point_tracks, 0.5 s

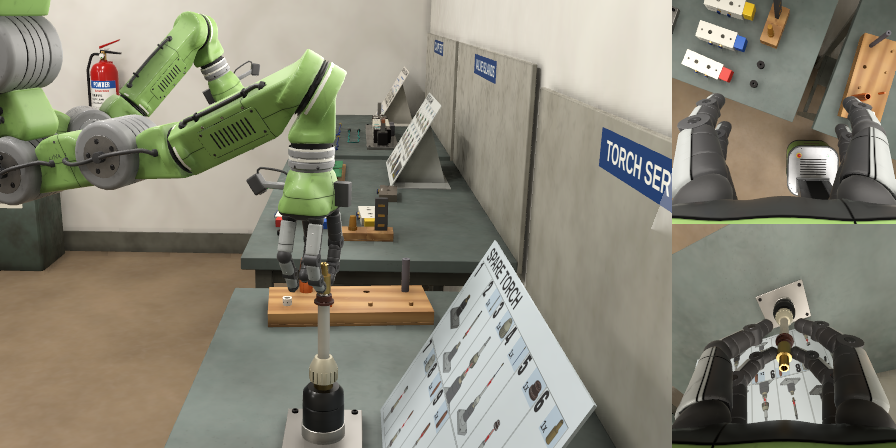R -33 72 1044, -1 97 26, 34 -24 91, 23, tips 18 -19 147, 18 20 146, -18 14 146, -18 -15 146. L -191 -201 1756, 43 82 37, 30 25 -92, 126, tips 18 74 147, 18 -74 147, -18 -74 147, -18 74 147. Base. Camera 1363, 1 -97 -26
0: (310.5, 189.3, 1.013)
1: (304.6, 282.1, 1.025)
2: (316.4, 272.3, 1.064)
3: (0.018, -0.019, 0.147)
4: (0.018, 0.020, 0.146)
5: (-0.018, 0.014, 0.146)
6: (-0.018, -0.015, 0.146)
10: (224.1, 86.2, 1.711)
11: (256.7, 138.7, 1.689)
12: (243.5, 129.0, 1.823)
13: (0.018, 0.074, 0.147)
14: (0.018, -0.074, 0.147)
15: (-0.018, -0.074, 0.147)
16: (-0.018, 0.074, 0.147)
base: (0.000, 0.000, 0.000)

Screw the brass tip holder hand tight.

0: (322.4, 187.0, 1.023)
1: (305.8, 274.3, 1.052)
2: (337.6, 273.5, 1.057)
5: (-0.018, -0.002, 0.139)
6: (-0.018, 0.001, 0.139)
10: (224.0, 86.1, 1.711)
11: (256.7, 138.6, 1.689)
12: (243.4, 128.9, 1.823)
